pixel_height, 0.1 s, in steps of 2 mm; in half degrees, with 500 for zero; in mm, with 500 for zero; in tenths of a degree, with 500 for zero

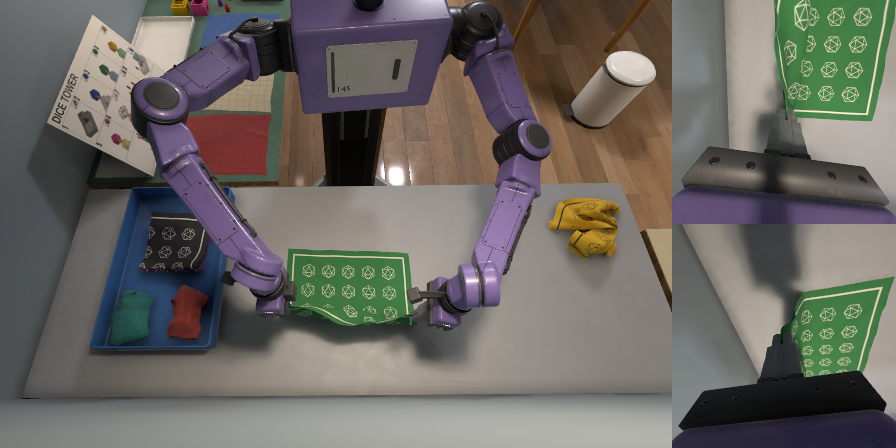R -129 814 165, 9 98 -15, 2 15 99, 2. L 180 829 149, -33 94 -9, 13 14 98, 2. Base. Camera 1757, -1 91 42, 100 1 0

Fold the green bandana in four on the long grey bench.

R283304471500500500502 L418312464500500500500 B500500500
